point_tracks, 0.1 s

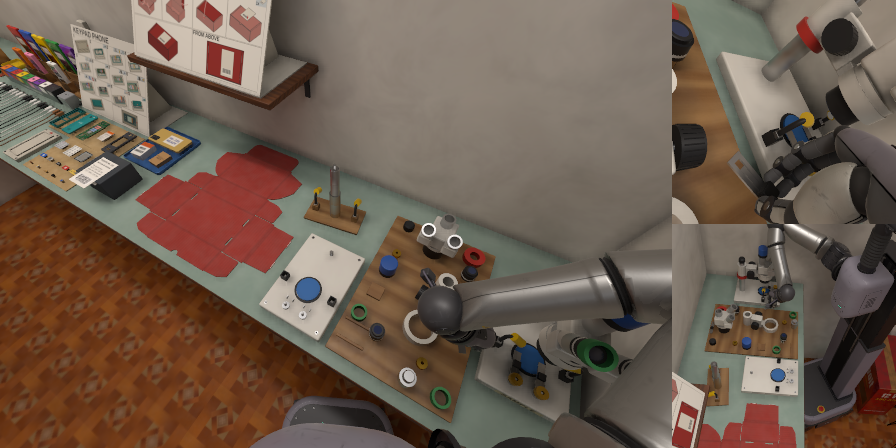R 256 229 572, 0 59 81, 100 7 -4, 9, tips 13 29 104, 20 51 105, 5 50 105, -8 36 47. Base. Camera 683, 0 -59 -81
0: (487.7, 317.4, 0.475)
1: (454.3, 335.6, 0.573)
2: (468.9, 336.8, 0.572)
3: (0.013, 0.029, 0.104)
4: (0.020, 0.051, 0.105)
5: (0.005, 0.050, 0.105)
6: (-0.008, 0.036, 0.047)
base: (0.000, 0.000, 0.000)

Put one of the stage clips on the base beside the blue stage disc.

0: (482.4, 294.4, 0.481)
1: (452.8, 317.6, 0.577)
2: (462.1, 316.4, 0.579)
3: (0.014, 0.043, 0.100)
4: (0.019, 0.045, 0.103)
5: (0.005, 0.042, 0.102)
